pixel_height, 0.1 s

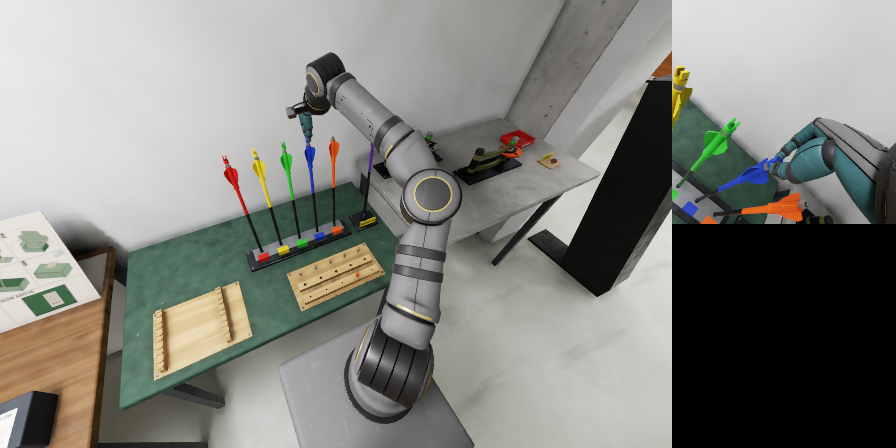R -77 376 637, -1 100 2, -41 -2 91, 0, tips 13 33 105, 14 50 105, 6 37 60. Base. Camera 825, 0 76 65, 100 0 0

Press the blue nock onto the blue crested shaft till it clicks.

R307135450500501500500t500504499i501496499m500500500 B500500500
